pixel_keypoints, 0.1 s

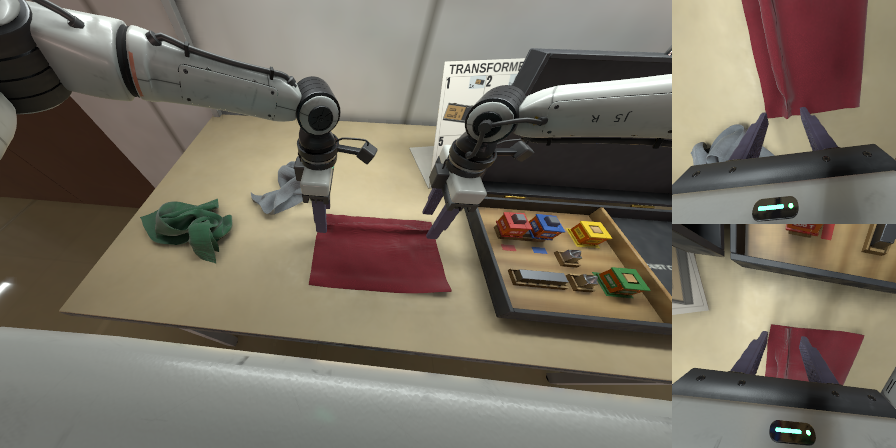R 225 -5 529, 0 58 82, -9 81 -58, 60. L -30 -20 534, 0 58 82, -9 81 -58, 60. Base. Head 6 54. Camera 1268, 0 -58 -81

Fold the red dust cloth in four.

R618427443593467456598508452 L478411440479495449484454454 B500500500 E500500
